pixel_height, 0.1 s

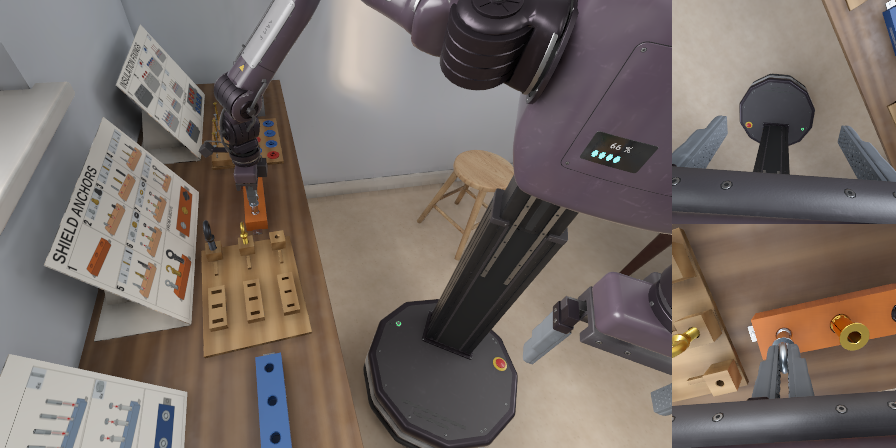R -183 638 655, 0 100 0, -9 0 100, 7. L 275 345 120, 0 100 0, -92 0 39, 110. Base. Camera 730, 4 75 67, 100 -5 0

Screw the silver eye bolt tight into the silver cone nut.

R252197088500547500493 L597373385500500500500 B500500500
